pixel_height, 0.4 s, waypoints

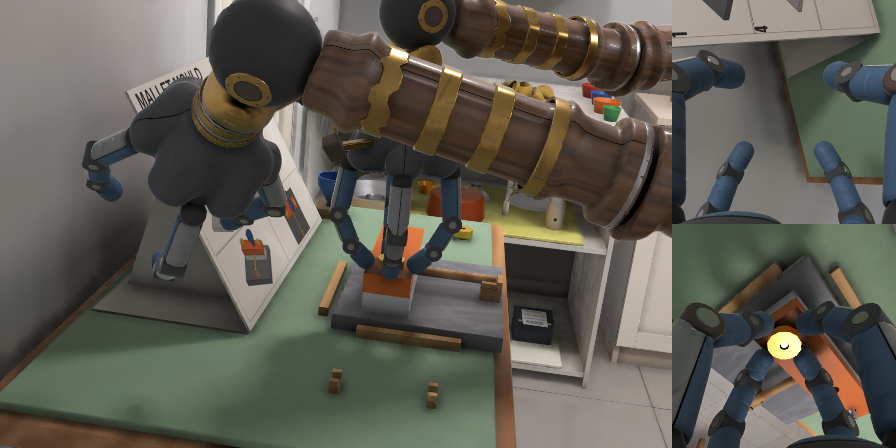R 94 373 992, 0 100 -1, 4 1 100, 34, tips 0 -27 179, 28 0 179, 0 27 179, -29 0 179. L -138 279 845, -34 65 68, 94 25 22, 99, tips 0 59 179, 59 0 179, 0 -59 179, -59 0 179. Camera 470, 3 32 95, 100 -8 0

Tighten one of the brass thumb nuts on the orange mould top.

R390255097500500500478t500507500i492500500m500496500r507500500 L173202191500500500501t500500500i500500500m501500500r500500500
